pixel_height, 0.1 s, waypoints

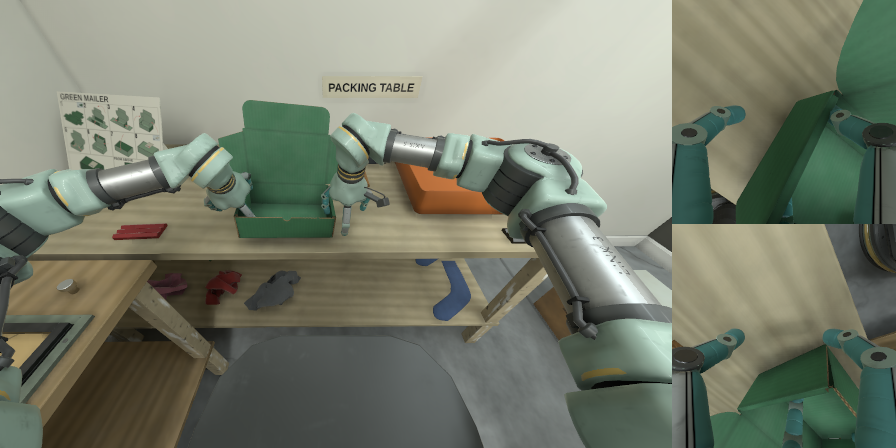R 26 398 476, -4 97 25, -89 8 -45, 92, tips 0 -57 147, 49 28 146, -31 38 148. L -265 382 498, -14 82 55, 31 -49 81, 96, tips 0 56 147, 48 -28 146, -49 -28 147. Base. Head 0 42. Camera 456, 0 68 74, 100 0 0

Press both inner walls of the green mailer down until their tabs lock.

R346213059499501497488t500499500i500500500m504485498 L237203075501495497501t500499500i500500500m499499500 B500500500 E501500
